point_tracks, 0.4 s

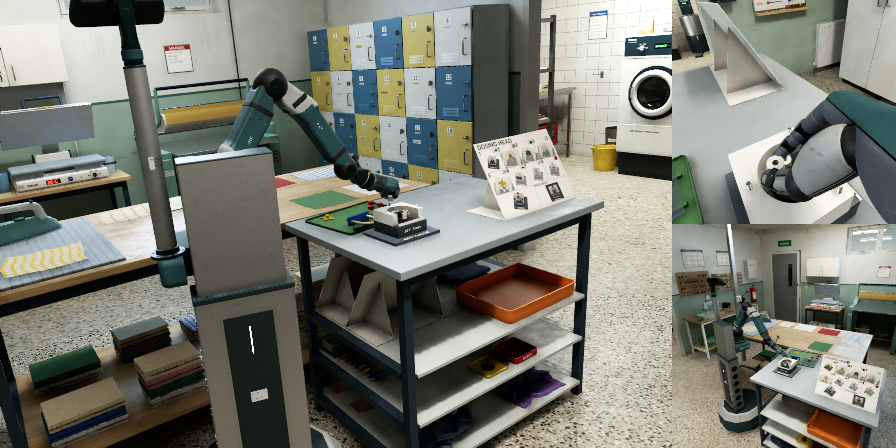R 189 -96 1919, 22 46 86, 97 -1 -25, 5, tips 15 32 124, 16 59 126, 7 45 62. Base. Camera 624, -8 -95 -29
0: (384.4, 176.7, 1.816)
1: (385.9, 195.3, 1.922)
2: (393.2, 195.1, 1.916)
3: (0.015, 0.032, 0.124)
4: (0.016, 0.059, 0.126)
5: (0.007, 0.045, 0.062)
base: (0.000, 0.000, 0.000)

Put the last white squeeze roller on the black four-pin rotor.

0: (387.3, 185.6, 1.799)
1: (390.6, 203.7, 1.904)
2: (396.3, 203.7, 1.898)
3: (0.016, 0.041, 0.122)
4: (0.017, 0.050, 0.123)
